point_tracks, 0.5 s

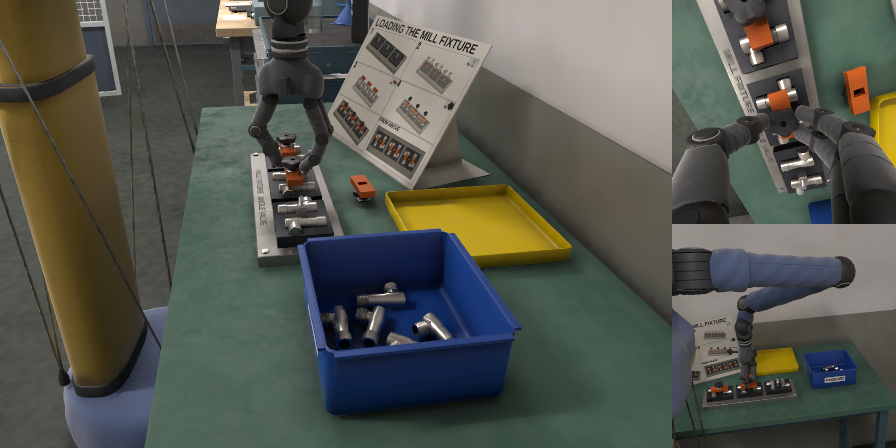R -77 -119 990, -1 88 48, 98 9 -15, 32, tips 0 -30 176, 15 24 177, -15 25 178. Base. Camera 456, 0 -88 -47
0: (290.0, 89.8, 0.932)
1: (277.9, 155.4, 0.994)
2: (306.3, 157.6, 0.986)
3: (0.000, -0.030, 0.176)
4: (0.015, 0.024, 0.177)
5: (-0.015, 0.025, 0.178)
base: (0.000, 0.000, 0.000)

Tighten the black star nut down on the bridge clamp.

0: (290.6, 90.0, 0.931)
1: (276.7, 159.2, 0.978)
2: (307.8, 154.5, 0.999)
3: (0.000, -0.032, 0.175)
4: (0.015, 0.030, 0.177)
5: (-0.015, 0.030, 0.177)
